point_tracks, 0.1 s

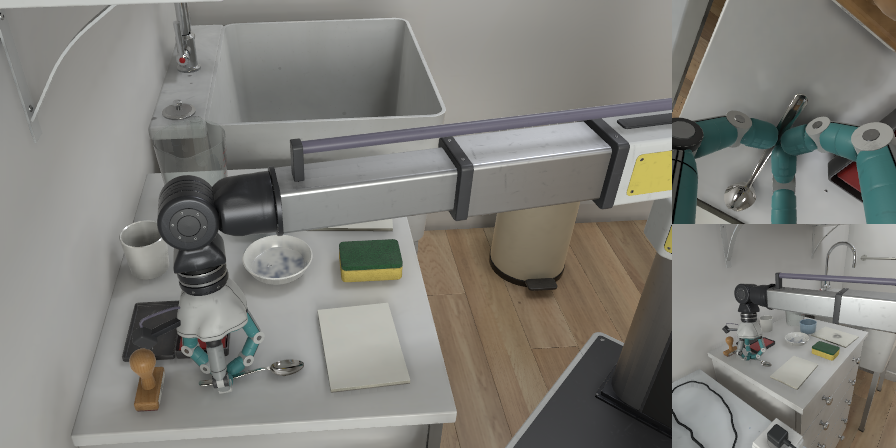R -144 203 893, 11 88 46, -13 -45 89, 4, tips 0 -14 132, 5 4 132, -8 5 131. Camera 699, -1 -80 -60
0: (208.7, 301.6, 0.838)
1: (226.3, 382.4, 0.882)
2: (226.5, 370.9, 0.903)
3: (0.000, -0.014, 0.132)
4: (0.005, 0.004, 0.132)
5: (-0.008, 0.005, 0.131)

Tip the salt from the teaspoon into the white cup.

0: (208.8, 301.8, 0.838)
1: (226.3, 385.3, 0.878)
2: (226.6, 368.5, 0.908)
3: (0.000, -0.018, 0.132)
4: (0.015, 0.008, 0.133)
5: (-0.014, 0.009, 0.132)
